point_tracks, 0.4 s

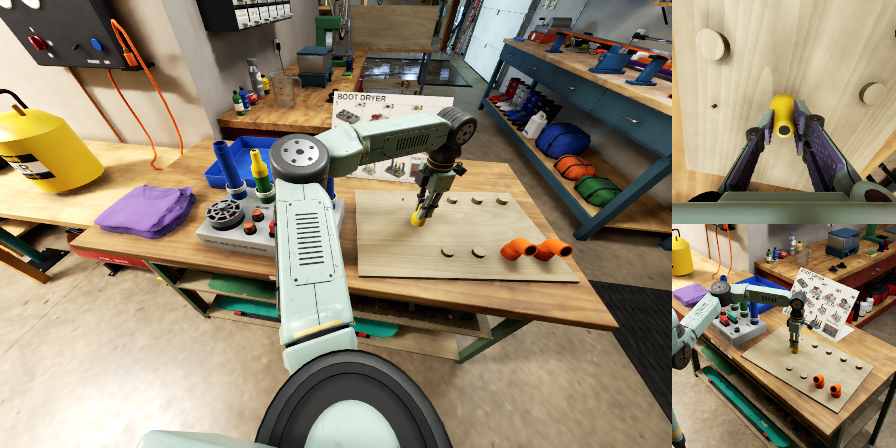R 259 -44 672, 0 69 72, 24 70 -67, 24. Base. Camera 519, 0 -69 -72
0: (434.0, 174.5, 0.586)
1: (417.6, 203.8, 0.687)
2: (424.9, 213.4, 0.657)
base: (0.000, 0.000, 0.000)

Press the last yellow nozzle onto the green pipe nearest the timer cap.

0: (434.9, 171.9, 0.580)
1: (418.9, 202.6, 0.679)
2: (425.0, 210.5, 0.654)
